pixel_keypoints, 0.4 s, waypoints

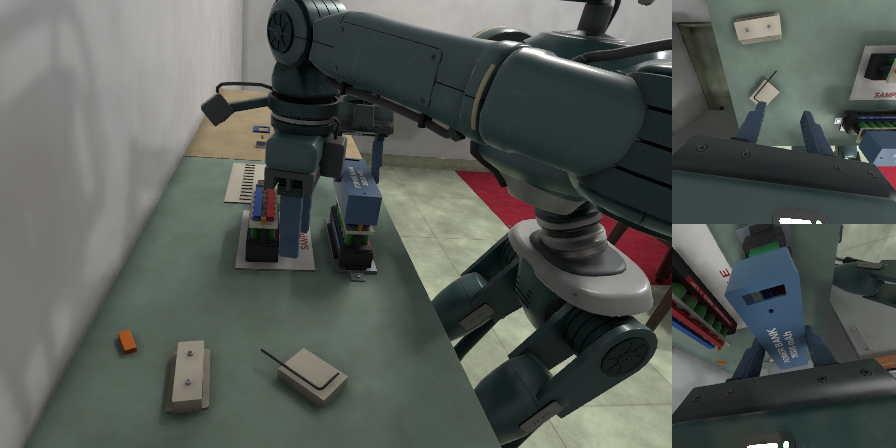R 36 -83 779, -5 100 3, 99 4 14, 54. L -46 10 505, -10 89 45, 13 -44 89, 49. Base. Camera 417, 11 -88 -46

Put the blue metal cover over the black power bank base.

R522332507501433507536437505 L466356499465492500452535500 B500500500
